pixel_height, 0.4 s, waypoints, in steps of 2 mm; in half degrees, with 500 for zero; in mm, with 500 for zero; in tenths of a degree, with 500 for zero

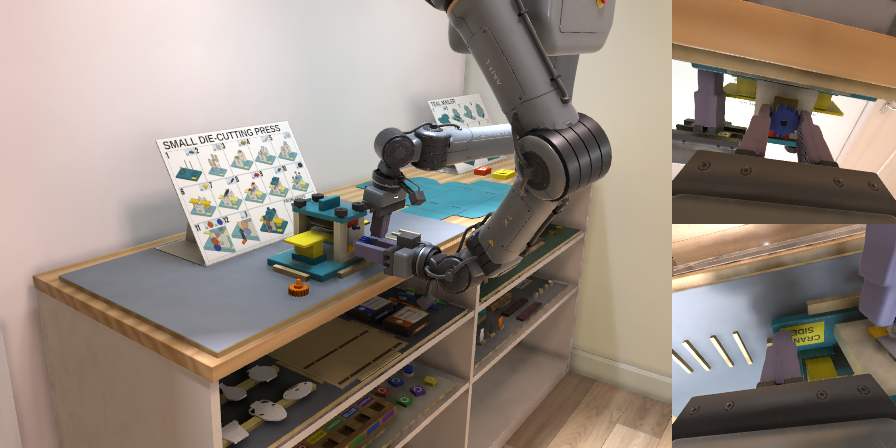R 91 423 1258, -14 98 11, -63 0 -77, 0. L 64 404 1152, -77 0 63, -63 0 -77, 34. Base. Camera 1307, 0 30 96, 100 0 0

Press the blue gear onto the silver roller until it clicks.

R378245436500500499500 L363246451500500500466 B500500500
